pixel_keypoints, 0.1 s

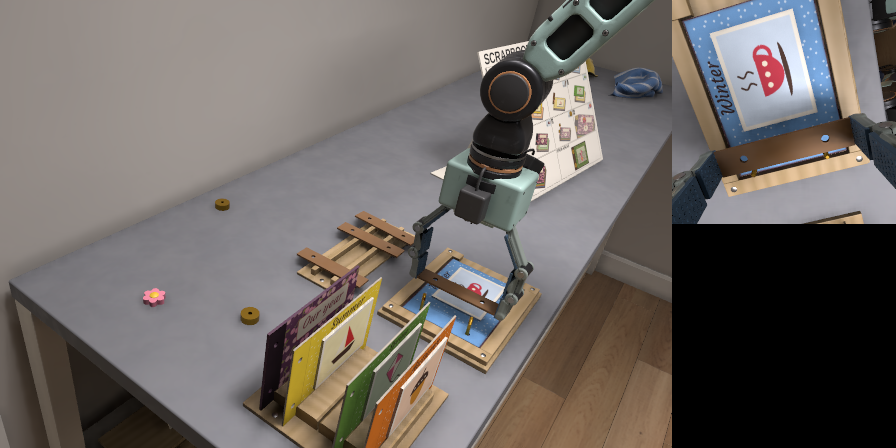R 165 86 771, -11 84 52, 80 39 -45, 114. Camera 519, 11 -84 -53

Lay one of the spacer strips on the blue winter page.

R635494483574578483657641488
